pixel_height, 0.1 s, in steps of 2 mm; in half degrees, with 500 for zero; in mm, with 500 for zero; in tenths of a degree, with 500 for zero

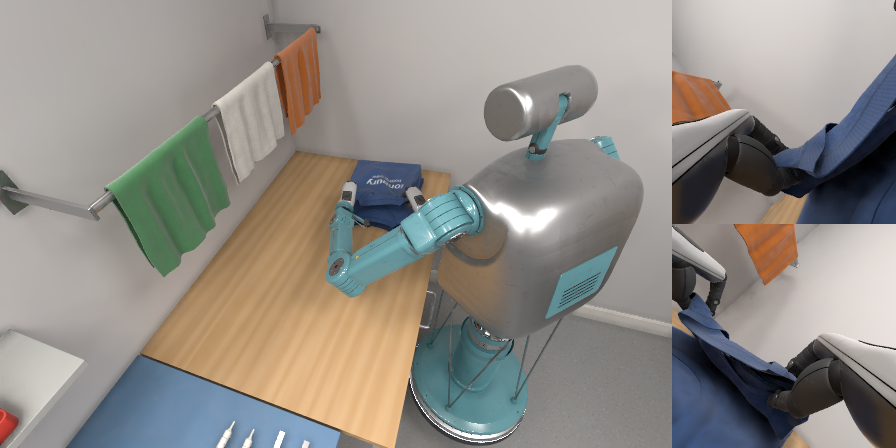R 207 858 1006, -19 67 72, -17 -75 64, 2, tips 14 35 125, 22 51 126, 6 52 126. L 14 858 1065, 11 60 79, -9 80 -60, 3, tips 19 -33 125, 22 -51 126, 4 -49 126. Base. Camera 1730, -4 69 72, 100 6 0

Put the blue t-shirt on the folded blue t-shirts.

R404200434501501500498t506541479i496472485m499485491 L352192434501501500497t502458479i496527486m501513492 B500500500
